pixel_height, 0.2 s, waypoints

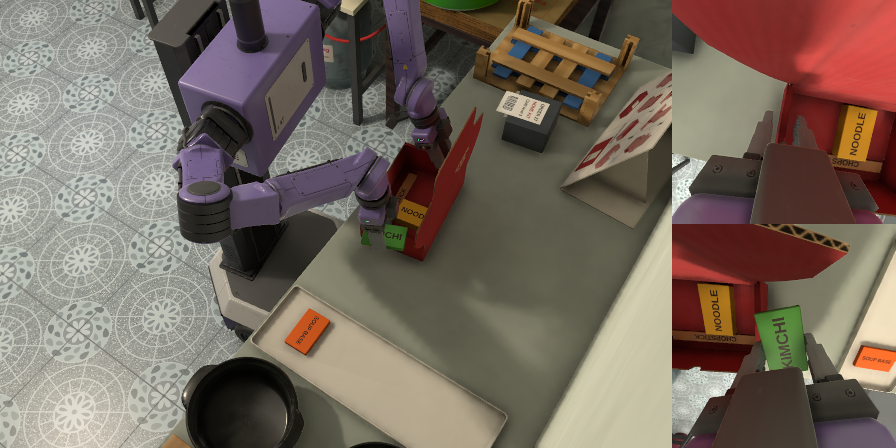R 25 1263 819, 13 99 -5, -23 -2 -97, 57. L 184 1309 1057, 36 91 -18, -46 1 -89, 32. Base. Camera 1387, -5 83 56, 100 6 0

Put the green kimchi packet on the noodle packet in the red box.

R398211119501515499499 L443157078500500500500 B500500500
